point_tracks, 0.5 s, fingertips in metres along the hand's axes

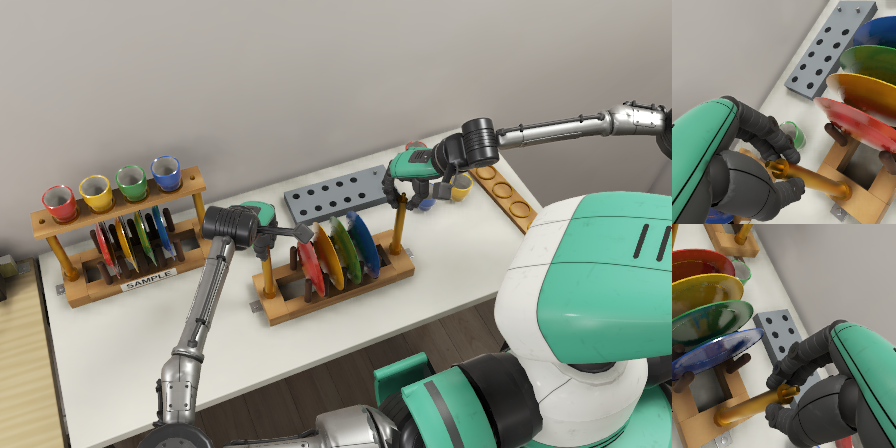R 125 -41 1185, -2 61 80, -88 -39 28, 10, tips 14 34 124, 24 58 126, 6 59 126, -10 41 57, -22 42 52. L -126 43 1120, -1 62 79, -11 78 -61, 10, tips 17 -35 125, 24 -60 125, 6 -60 125, -10 -41 57, -22 -41 51. Base. Camera 1946, 2 -60 -80
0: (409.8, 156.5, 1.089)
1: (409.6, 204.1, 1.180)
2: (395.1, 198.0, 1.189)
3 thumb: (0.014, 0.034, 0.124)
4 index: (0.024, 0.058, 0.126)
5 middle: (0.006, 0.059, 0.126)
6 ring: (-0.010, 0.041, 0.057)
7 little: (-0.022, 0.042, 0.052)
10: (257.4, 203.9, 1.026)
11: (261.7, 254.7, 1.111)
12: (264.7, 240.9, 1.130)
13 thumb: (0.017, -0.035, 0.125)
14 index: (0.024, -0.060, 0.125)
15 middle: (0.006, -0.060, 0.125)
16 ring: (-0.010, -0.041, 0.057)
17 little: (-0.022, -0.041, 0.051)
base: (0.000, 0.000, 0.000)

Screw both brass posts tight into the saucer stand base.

0: (409.1, 156.6, 1.088)
1: (402.4, 205.4, 1.178)
2: (400.8, 197.1, 1.190)
3 thumb: (0.017, 0.045, 0.121)
4 index: (0.022, 0.051, 0.124)
5 middle: (0.006, 0.052, 0.123)
6 ring: (-0.011, 0.042, 0.056)
7 little: (-0.022, 0.042, 0.051)
10: (255.8, 202.5, 1.025)
11: (256.5, 248.6, 1.117)
12: (266.7, 243.9, 1.123)
13 thumb: (0.015, -0.048, 0.120)
14 index: (0.023, -0.054, 0.123)
15 middle: (0.006, -0.056, 0.123)
16 ring: (-0.010, -0.043, 0.056)
17 little: (-0.022, -0.042, 0.051)
